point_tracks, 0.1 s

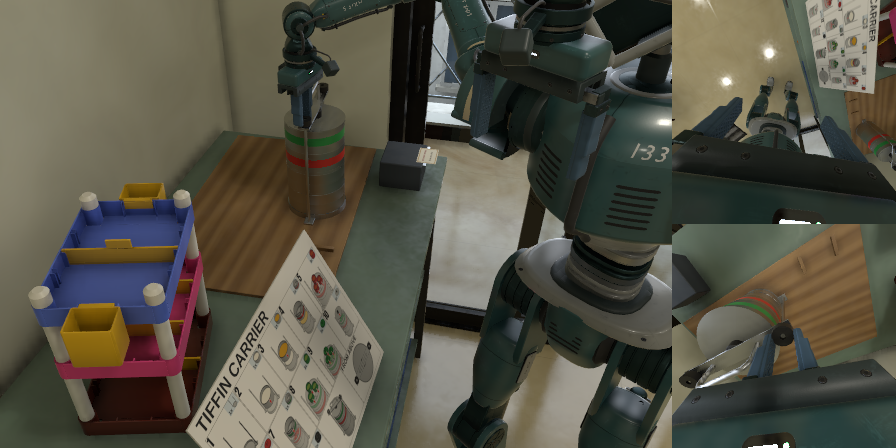R -72 -232 1359, 1 80 60, -46 53 -71, 27. L 201 -84 663, 1 80 60, -67 -44 60, 110. Base. Camera 916, -1 -80 -60
0: (299.2, 62.8, 1.287)
1: (306.8, 111.4, 1.375)
2: (296.1, 120.4, 1.342)
10: (547.1, 31.4, 0.592)
11: (475.8, 122.2, 0.702)
12: (580.8, 167.1, 0.624)
base: (0.000, 0.000, 0.000)

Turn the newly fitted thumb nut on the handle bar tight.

0: (299.6, 61.9, 1.286)
1: (309.9, 112.1, 1.368)
2: (293.8, 117.2, 1.350)
10: (547.7, 31.1, 0.592)
11: (476.2, 122.0, 0.703)
12: (581.2, 166.9, 0.624)
